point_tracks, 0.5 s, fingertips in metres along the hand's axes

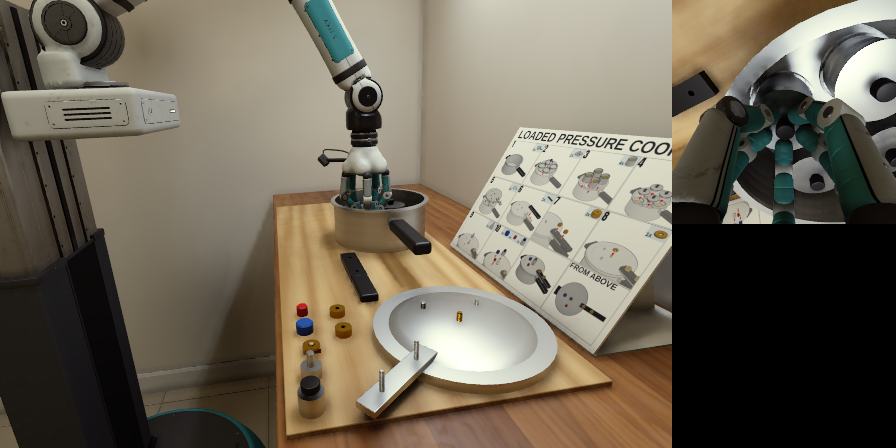R 69 -31 887, 5 95 29, 94 -14 30, 23, tips 0 -20 146, 19 -6 147, 12 16 147, -12 16 147, -18 -6 146. Base. Camera 328, -4 -95 -30
0: (363.6, 157.8, 0.852)
1: (356.1, 210.8, 0.881)
2: (373.3, 208.4, 0.893)
3 thumb: (0.000, -0.020, 0.146)
4 index: (0.019, -0.006, 0.147)
5 middle: (0.012, 0.016, 0.147)
6 ring: (-0.012, 0.016, 0.147)
7 little: (-0.018, -0.006, 0.146)
base: (0.000, 0.000, 0.000)

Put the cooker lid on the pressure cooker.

0: (363.2, 131.8, 0.828)
1: (355.2, 187.0, 0.858)
2: (373.9, 185.0, 0.869)
3 thumb: (0.000, -0.022, 0.146)
4 index: (0.021, -0.007, 0.146)
5 middle: (0.013, 0.017, 0.147)
6 ring: (-0.013, 0.018, 0.147)
7 little: (-0.020, -0.007, 0.146)
